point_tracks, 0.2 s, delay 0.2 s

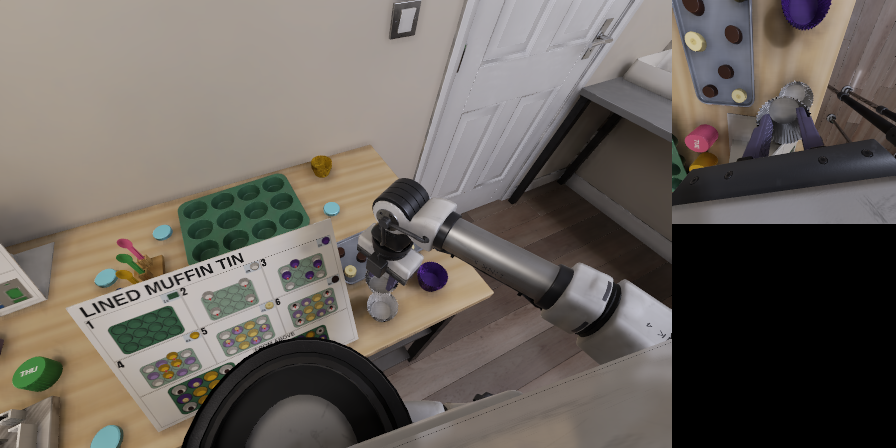R 96 112 593, 0 62 79, 72 54 -43, 34. Base. Head -16 52. Camera 669, 0 -62 -79
0: (389.6, 244.7, 0.498)
1: (371.0, 268.8, 0.605)
2: (391.7, 285.2, 0.581)
base: (0.000, 0.000, 0.000)
head: (-0.281, 0.908)

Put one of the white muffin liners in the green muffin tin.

0: (372.1, 195.2, 0.481)
1: (355.8, 229.1, 0.587)
2: (377.5, 244.0, 0.564)
